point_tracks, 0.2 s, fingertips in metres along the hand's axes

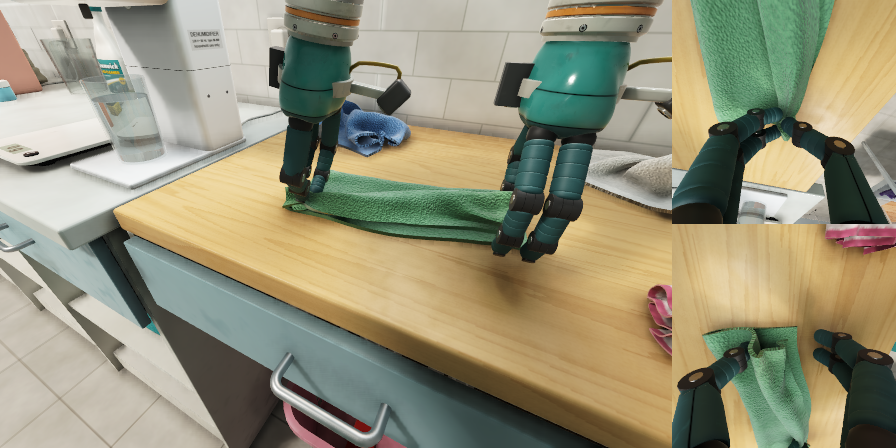R 172 -4 278, -2 85 53, -36 49 -79, 65, tips 0 -41 146, 12 41 146, -12 41 146. L -36 -41 325, -16 76 63, -26 59 -77, 0, tips 0 5 144, 12 -10 145, -12 -9 146. Base. Head 25 35. Camera 1059, 0 -82 -57
0: (567.7, 82.1, 0.214)
1: (506.8, 200.1, 0.312)
2: (517.8, 242.4, 0.245)
3 thumb: (0.000, -0.041, 0.146)
4 index: (0.012, 0.041, 0.146)
5 middle: (-0.012, 0.041, 0.146)
10: (315.7, 72.3, 0.249)
11: (300.1, 191.7, 0.318)
12: (306.2, 183.1, 0.333)
13 thumb: (0.000, 0.005, 0.144)
14 index: (0.012, -0.010, 0.145)
15 middle: (-0.012, -0.009, 0.146)
base: (0.000, 0.000, 0.000)
head: (0.437, 0.609)

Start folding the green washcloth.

0: (567.0, 83.3, 0.216)
1: (506.6, 200.3, 0.314)
2: (518.1, 243.2, 0.245)
3 thumb: (0.000, -0.043, 0.146)
4 index: (0.012, 0.040, 0.146)
10: (316.1, 74.4, 0.251)
11: (300.4, 192.8, 0.319)
12: (306.5, 184.2, 0.334)
13 thumb: (0.000, -0.002, 0.141)
14 index: (0.012, -0.005, 0.143)
15 middle: (-0.012, -0.003, 0.143)
